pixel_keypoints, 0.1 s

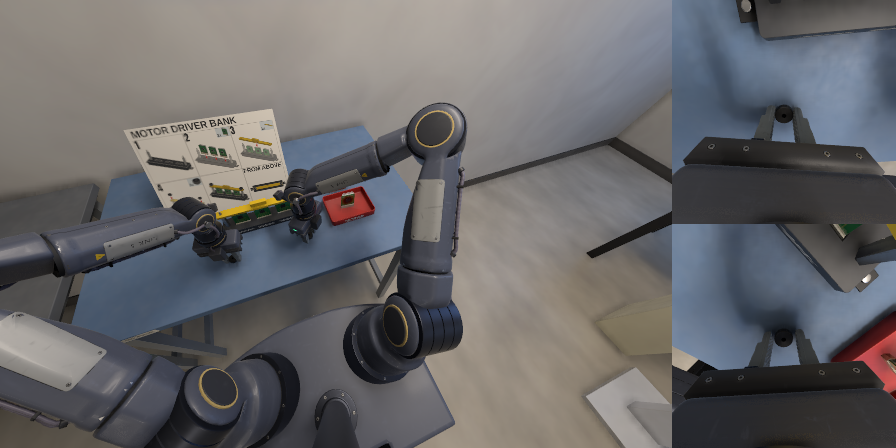R -88 35 734, 0 56 83, 42 -75 51, 33. L -317 105 687, 0 55 83, 98 -15 10, 25. Base. Camera 646, 0 -56 -83

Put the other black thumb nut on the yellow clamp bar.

R468481501469522505475507496 L379520500402548499391551501 B500500500
